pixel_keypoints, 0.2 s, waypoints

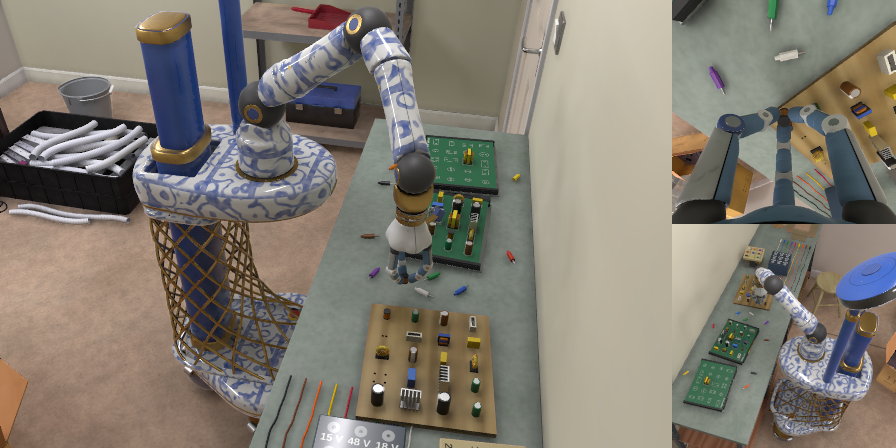R 144 107 1261, -1 80 60, 21 59 -78, 11, tips 0 -14 147, 12 7 146, -11 6 147. Base. Camera 940, 0 -79 -61

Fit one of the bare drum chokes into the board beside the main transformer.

R578490525571553520576561528t500507497i491495495m510493494 B500500500
